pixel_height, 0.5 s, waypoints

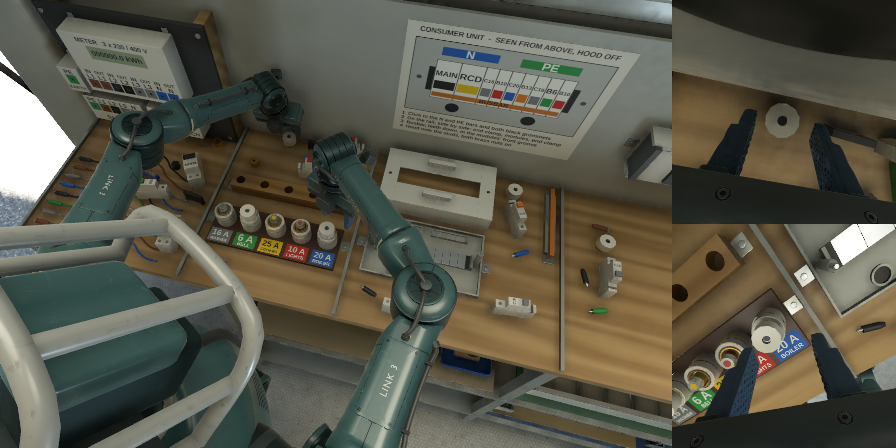R -5 807 497, 1 100 0, 80 -1 -60, 49. L -138 873 809, 9 94 33, 97 0 -25, 49. Base. Camera 943, -1 86 51, 100 1 0

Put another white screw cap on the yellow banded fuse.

R336215136 L287136034500500500500 B500500500
